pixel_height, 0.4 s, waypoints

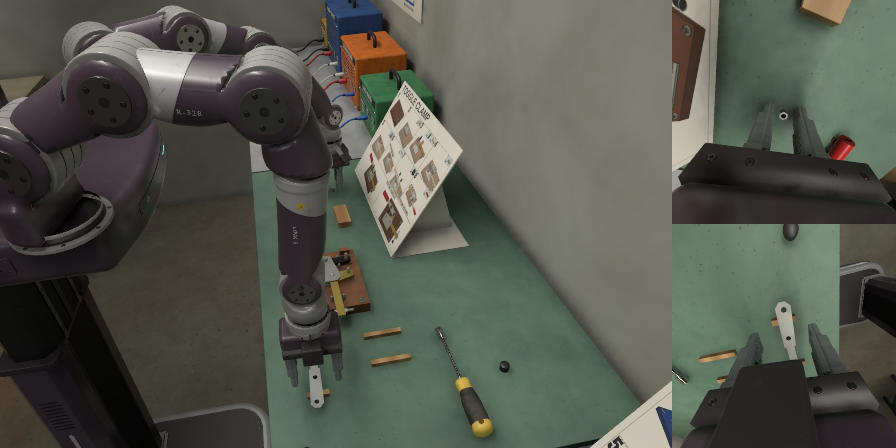R -73 699 521, 1 100 0, -99 1 -12, 63. L -52 744 1187, 0 100 -1, -95 -1 -30, 28. Base. Camera 758, -3 59 80, 100 6 0

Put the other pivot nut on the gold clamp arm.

R315372059 L331187010500500500472 B499500500
